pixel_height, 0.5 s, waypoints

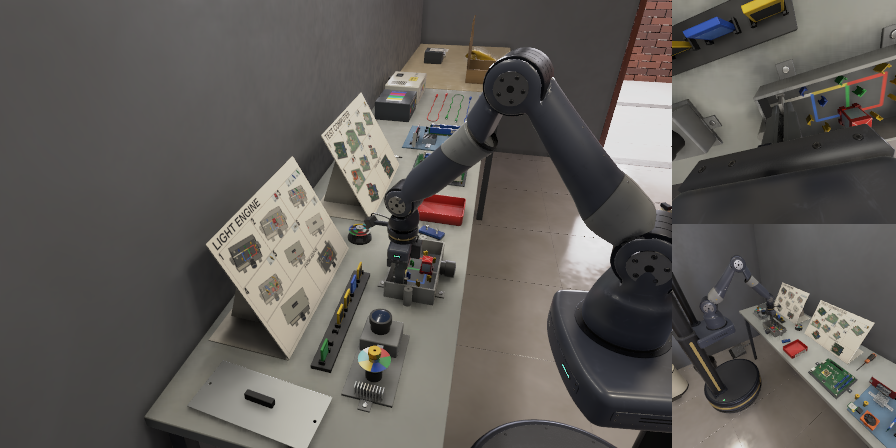R 141 730 912, 1 100 0, 30 0 95, 4. Base. Camera 771, -1 53 85, 100 2 0

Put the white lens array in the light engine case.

R399279039500500500496 B500500500
